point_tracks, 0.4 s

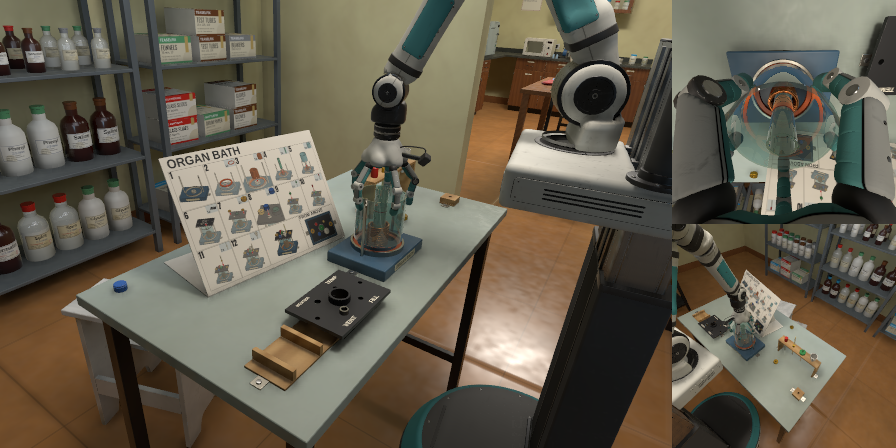R 107 -60 1067, -4 90 43, -100 -3 -4, 113, tips 0 -67 147, 62 -21 147, 38 51 147, -38 51 147, -62 -21 147. Base. Camera 552, 5 -90 -43
0: (384.4, 148.8, 1.015)
1: (407.5, 198.5, 1.070)
2: (352.0, 196.9, 1.064)
3: (0.000, -0.067, 0.147)
4: (0.062, -0.021, 0.147)
5: (0.038, 0.051, 0.147)
6: (-0.038, 0.051, 0.147)
7: (-0.062, -0.021, 0.147)
base: (0.000, 0.000, 0.000)

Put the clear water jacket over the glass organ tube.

0: (384.3, 148.5, 1.017)
1: (404.3, 198.1, 1.071)
2: (355.0, 196.6, 1.066)
3: (0.000, -0.055, 0.147)
4: (0.038, -0.013, 0.145)
5: (0.023, 0.032, 0.145)
6: (-0.024, 0.032, 0.145)
7: (-0.038, -0.011, 0.145)
